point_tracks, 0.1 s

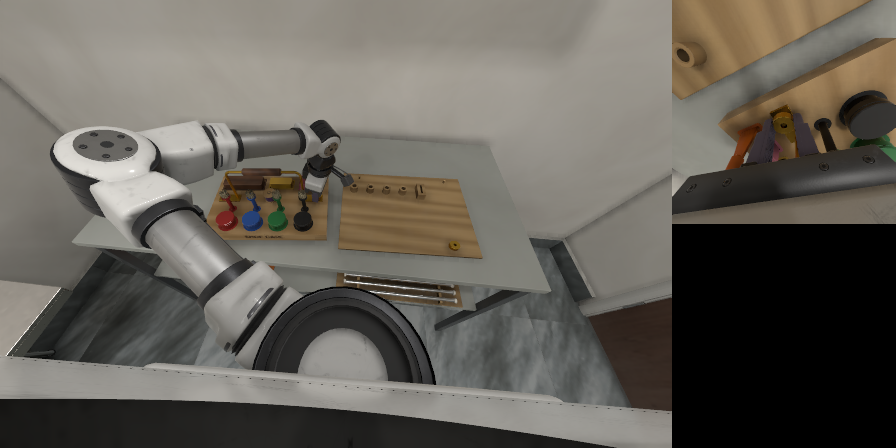R -60 -95 713, -13 45 88, -27 84 -47, 27. Base. Head 4 56. Camera 599, 0 -56 -83
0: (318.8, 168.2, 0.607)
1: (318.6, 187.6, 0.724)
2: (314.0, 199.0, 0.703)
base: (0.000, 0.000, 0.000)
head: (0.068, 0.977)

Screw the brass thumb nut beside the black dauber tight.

0: (319.0, 168.8, 0.608)
1: (319.3, 189.4, 0.723)
2: (313.3, 198.1, 0.705)
